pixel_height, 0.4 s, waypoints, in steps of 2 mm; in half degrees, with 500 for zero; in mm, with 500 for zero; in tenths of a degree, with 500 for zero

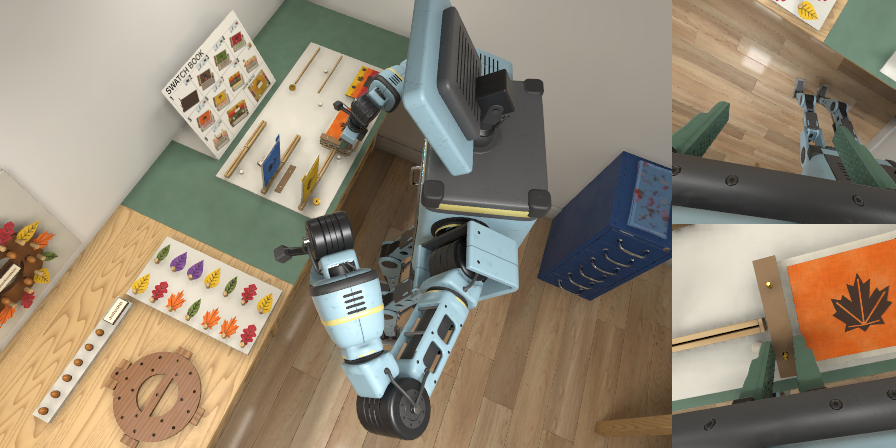R 105 1261 961, -24 96 12, 43 -1 90, 21. L 31 891 327, 0 100 0, 16 0 99, 110. Base. Camera 2120, 5 89 45, 100 -6 0

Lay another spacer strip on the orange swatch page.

R344142429500500500479 L324276614 B500500500
